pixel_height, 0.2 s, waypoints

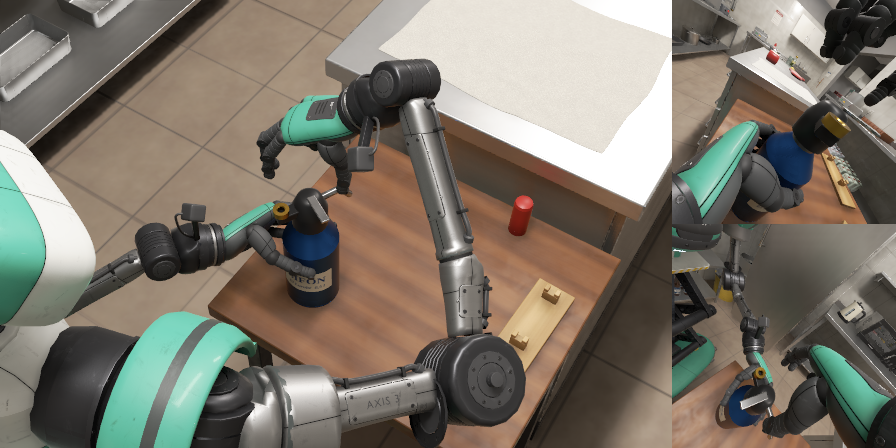R -40 881 735, -5 100 3, -95 -6 30, 80, tips 15 -1 124, 24 95 126, 7 95 125, -9 40 66, -21 39 60. L -30 1034 729, 90 31 -31, -32 0 -95, 69, tips 15 -6 124, 21 -89 125, 4 -91 125, -13 -92 121, -27 -90 109. Camera 1135, 0 80 60, 100 0 0

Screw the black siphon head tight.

R307181244498500495501t499499500r500500500l501500499 L316248099499500500485t500451488i499526497m500516498r501507500l500502501
